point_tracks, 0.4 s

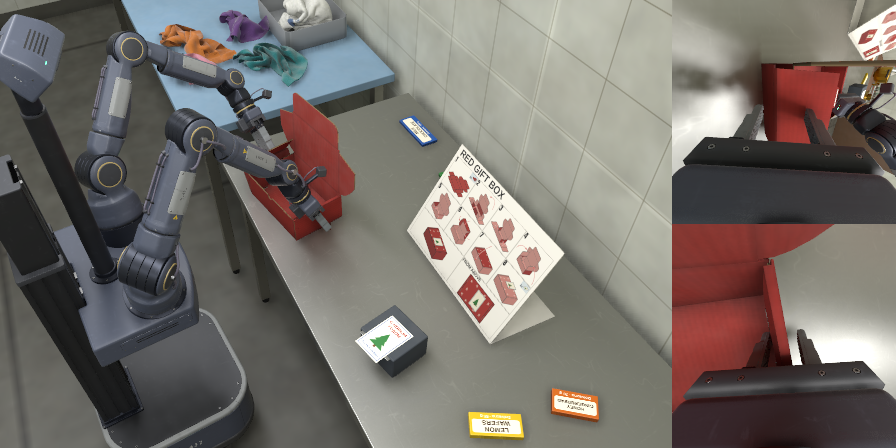R -38 -4 1833, 48 59 65, 48 45 -75, 37. L -206 -230 1946, 49 86 13, 34 -6 -94, 60. Base. Camera 2127, -3 -69 -72
0: (300.3, 195.8, 1.755)
1: (317.1, 217.3, 1.855)
2: (326.4, 226.3, 1.812)
10: (246.8, 112.2, 1.931)
11: (270.2, 145.0, 1.909)
12: (263.8, 149.4, 1.984)
base: (0.000, 0.000, 0.000)

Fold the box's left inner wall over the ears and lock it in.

0: (300.1, 198.2, 1.761)
1: (317.5, 219.1, 1.861)
2: (326.7, 228.2, 1.817)
10: (256.5, 124.0, 1.904)
11: (280.2, 158.3, 1.889)
12: (272.7, 160.7, 1.963)
